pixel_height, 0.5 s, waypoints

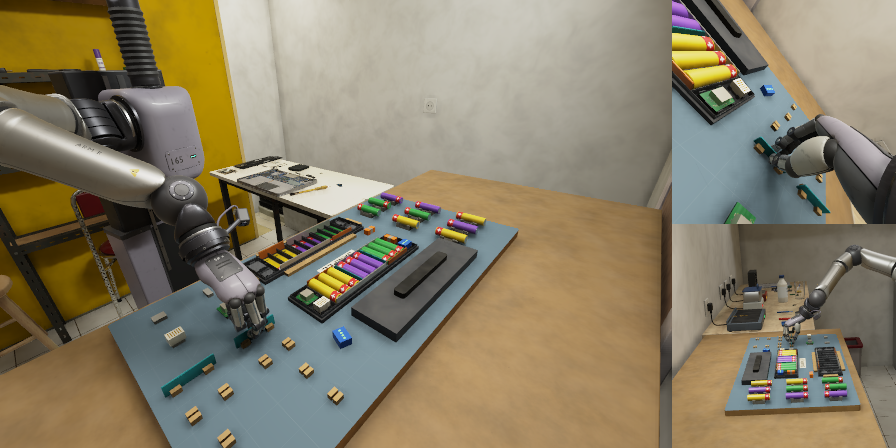R -130 314 325, 6 100 -6, 73 -8 -68, 0, tips 13 34 104, 20 44 105, 5 44 105, -8 34 52. Base. Camera 350, -2 44 90, 100 4 0

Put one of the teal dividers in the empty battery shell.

R252308060500493500500t501512495i498493497m499494497r500500497 B500500500
